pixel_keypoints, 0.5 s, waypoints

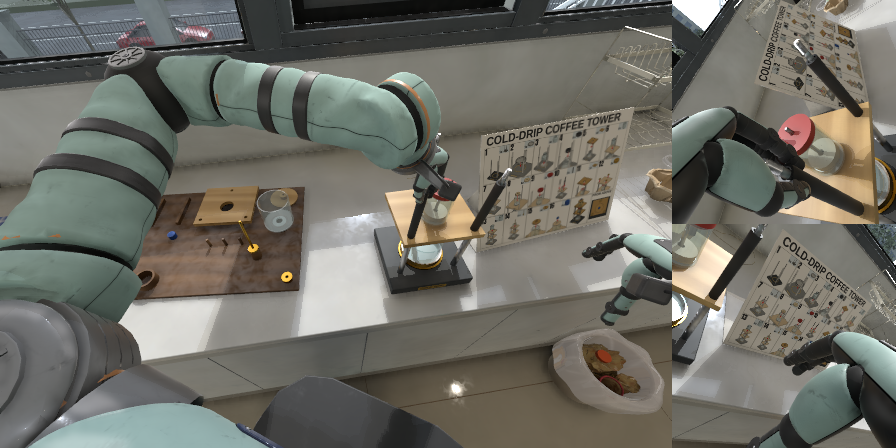R 354 79 345, 4 64 77, 38 -72 58, 81, tips 13 -10 103, 18 89 104, 3 90 105. L 148 -51 436, 9 61 79, -66 63 -40, 7, tips 13 -28 104, 20 -48 106, 5 -47 106. Base. Head 22 45. Camera 1384, -4 -64 -77

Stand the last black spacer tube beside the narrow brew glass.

R852502502771638501754542501t500500500 L601363508582462510588451503t500493498i498505498m500502499 B501499499
